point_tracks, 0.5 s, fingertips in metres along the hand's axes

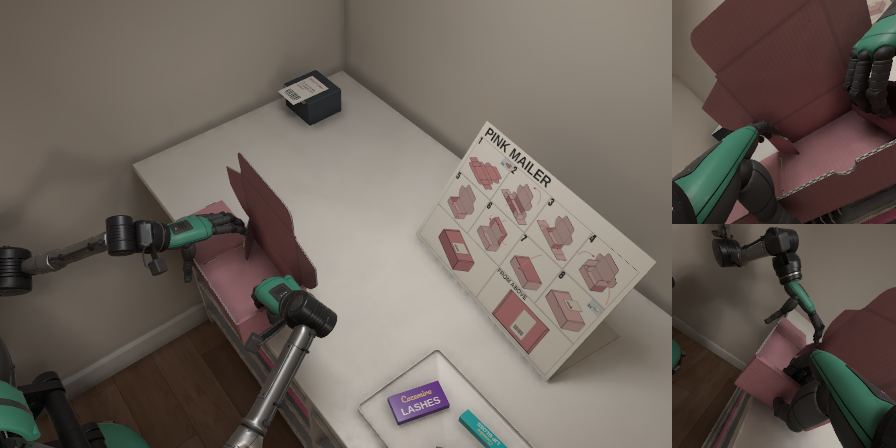R -130 180 1158, -10 52 85, -57 -73 38, 19, tips 16 35 122, 21 68 125, 4 69 125, -13 73 121, -28 68 109. L -251 69 1251, 32 55 77, -75 65 -15, 96, tips 15 30 112, 21 -124 112, 4 -124 114, -13 -124 110, -29 -120 89. Base. Camera 1820, -2 -66 -75
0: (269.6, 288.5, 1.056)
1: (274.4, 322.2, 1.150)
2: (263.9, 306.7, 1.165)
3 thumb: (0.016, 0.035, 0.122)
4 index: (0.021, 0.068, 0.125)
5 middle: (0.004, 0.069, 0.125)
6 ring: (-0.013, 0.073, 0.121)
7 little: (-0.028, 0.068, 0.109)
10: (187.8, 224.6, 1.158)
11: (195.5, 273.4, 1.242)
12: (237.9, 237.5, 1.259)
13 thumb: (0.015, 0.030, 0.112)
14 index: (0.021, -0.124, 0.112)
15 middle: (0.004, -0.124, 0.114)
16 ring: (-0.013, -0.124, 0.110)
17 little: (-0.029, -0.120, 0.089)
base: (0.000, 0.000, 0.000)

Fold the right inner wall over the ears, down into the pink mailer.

0: (268.4, 286.1, 1.063)
1: (273.3, 319.9, 1.156)
2: (267.2, 311.4, 1.166)
3 thumb: (0.017, 0.049, 0.117)
4 index: (0.021, 0.057, 0.123)
5 middle: (0.004, 0.062, 0.124)
6 ring: (-0.013, 0.068, 0.121)
7 little: (-0.028, 0.064, 0.109)
10: (190.9, 225.8, 1.166)
11: (196.1, 275.2, 1.247)
12: (239.0, 240.5, 1.269)
14 index: (0.021, -0.124, 0.113)
15 middle: (0.003, -0.113, 0.119)
